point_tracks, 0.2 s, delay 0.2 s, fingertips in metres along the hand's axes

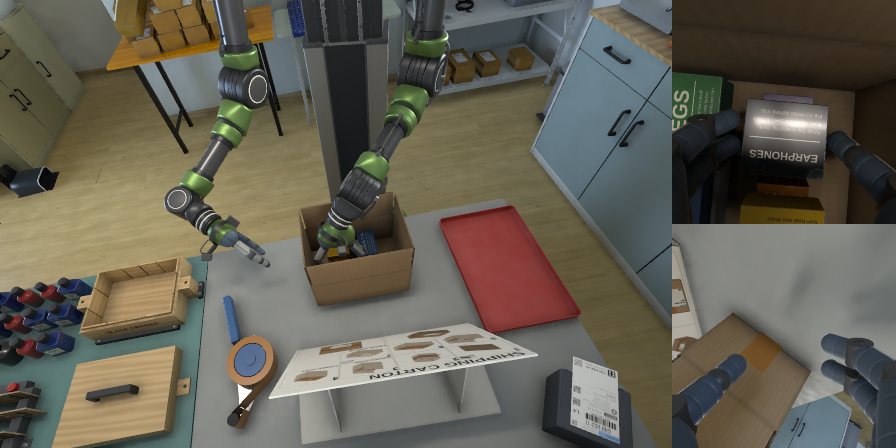R -199 90 896, 69 57 44, -41 -18 89, 60, tips 0 -40 146, 12 38 147, -12 38 146. L 18 123 878, 15 85 50, -98 18 0, 71, tips 0 45 145, 12 -43 147, -12 -43 147. Base. Camera 1611, -11 -60 -79
0: (221.5, 231.6, 0.843)
1: (263.1, 261.4, 0.860)
2: (256.5, 253.1, 0.932)
3 thumb: (0.000, -0.040, 0.146)
4 index: (0.012, 0.038, 0.147)
5 middle: (-0.012, 0.038, 0.146)
10: (334.7, 231.6, 0.817)
11: (324.6, 273.5, 0.878)
12: (359.2, 267.2, 0.878)
13 thumb: (0.000, 0.045, 0.145)
14 index: (0.012, -0.043, 0.147)
15 middle: (-0.012, -0.043, 0.147)
base: (0.000, 0.000, 0.000)

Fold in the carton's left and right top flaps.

3 thumb: (0.000, -0.039, 0.146)
4 index: (0.012, 0.039, 0.147)
10: (332.7, 222.4, 0.787)
11: (322.3, 266.4, 0.848)
12: (358.2, 259.9, 0.848)
13 thumb: (0.000, 0.044, 0.145)
